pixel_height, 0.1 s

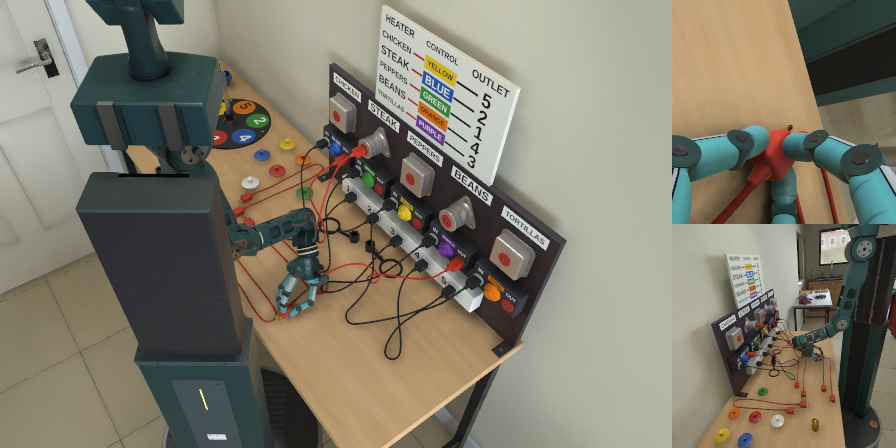R -123 1285 876, -44 57 -69, -88 -41 23, 17, tips 0 -21 151, 7 4 151, -19 11 151. Base. Camera 1308, 1 73 68, 100 -1 0

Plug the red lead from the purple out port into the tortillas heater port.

R284305030501500500483t500518491i476486482m524486485 B500500500
